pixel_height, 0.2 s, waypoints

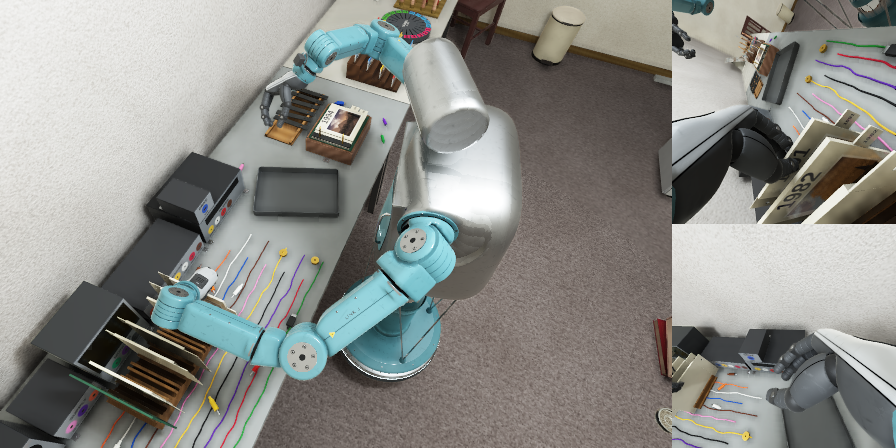R -127 736 816, -14 68 -71, -83 31 46, 22, tips 15 28 125, 24 65 125, 6 66 125. L -295 957 417, -31 94 13, -39 0 -92, 2, tips 15 -37 124, 24 -53 125, 6 -54 125. Base. Camera 1110, 4 83 55, 100 -5 0

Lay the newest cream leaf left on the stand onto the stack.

R273121374t500500500i500500501m500500501 L201291153500500500498t502484494i498508497m499507497 B500500500
